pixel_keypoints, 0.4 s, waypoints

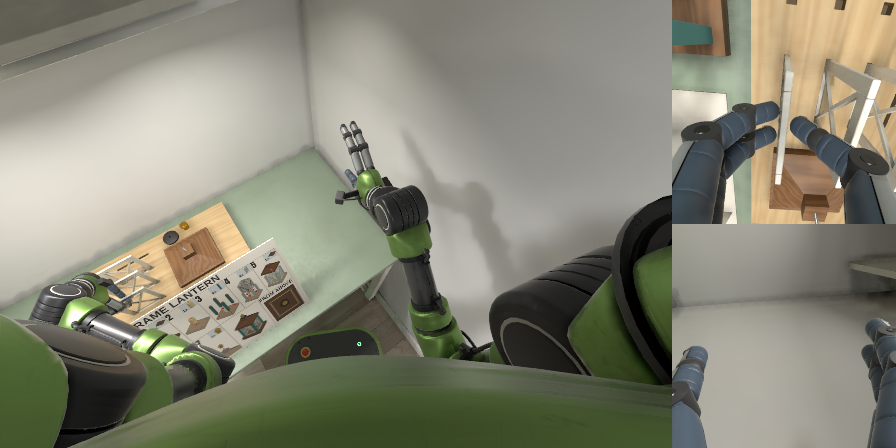R 32 -168 673, -38 -79 47, -3 -50 -87, 126, tips 0 -75 146, 12 74 147, -12 74 147. L -620 218 816, 0 44 90, -57 -74 36, 10, tips 0 14 145, 12 -13 147, -12 -13 147. Base. Head -8 64. Camera 977, 0 -44 -90

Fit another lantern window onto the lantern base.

R534449500t500500500i500500500m500500500 L254597500285606498287615502t500493500i500507500m500507500 B500500500 E500499
